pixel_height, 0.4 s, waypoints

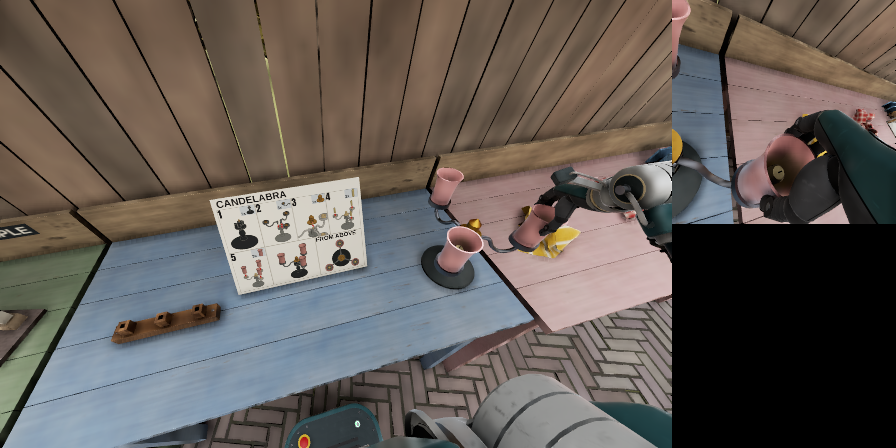R 509 404 381, -2 100 3, 38 -2 92, 56, tips 16 11 124, 22 82 125, 4 83 126, -13 75 122, -28 77 109. Base. Camera 662, 0 74 68, 100 0 0

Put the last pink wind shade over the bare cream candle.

R542219261500500500510t500494500i500506500m500506500r500508500l500508500 B500500500
